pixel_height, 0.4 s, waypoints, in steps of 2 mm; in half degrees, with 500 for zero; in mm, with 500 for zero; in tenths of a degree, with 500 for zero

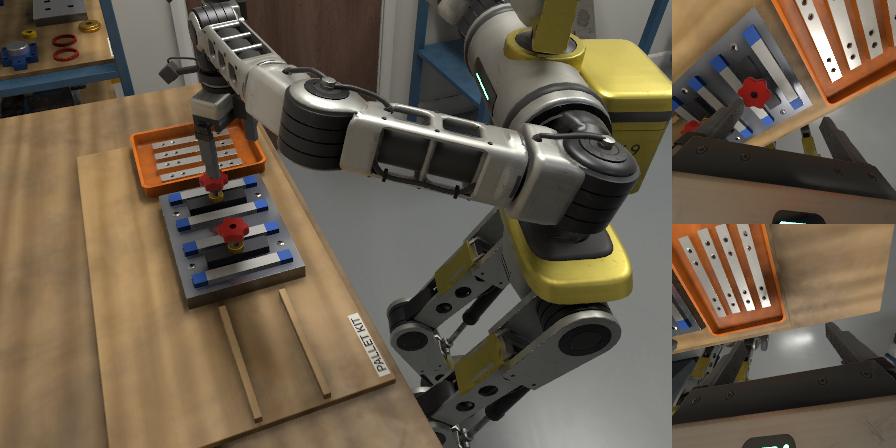R -207 508 1042, 0 100 0, -37 0 93, 110. L -168 549 796, 1 100 0, 42 0 91, 107. Base. Camera 1520, 0 67 75, 100 0 0

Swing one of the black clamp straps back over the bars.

R229036525500500500500 L212162486501577501500 B500500500
